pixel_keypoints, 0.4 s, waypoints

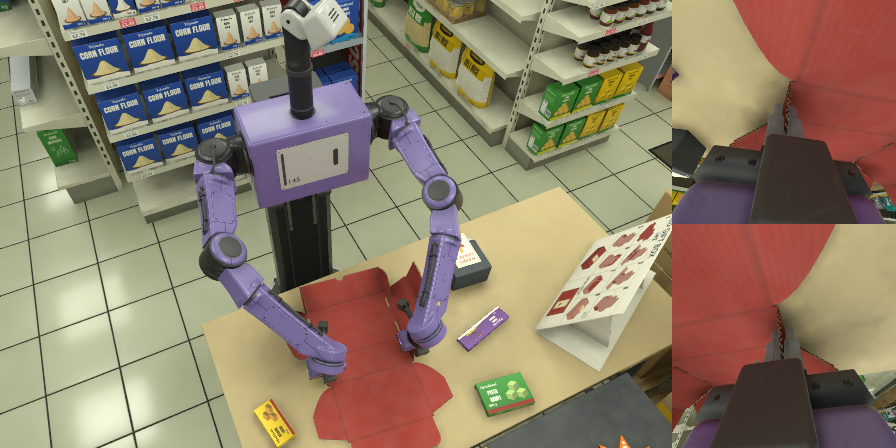R -32 389 1435, -7 39 92, -96 24 -17, 7. L 202 331 1478, -7 39 92, -96 23 -18, 7. Base. Camera 2181, -1 -64 -77

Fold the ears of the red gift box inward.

R483672516489705500482708501 L574635516568671502574669501 B500500500
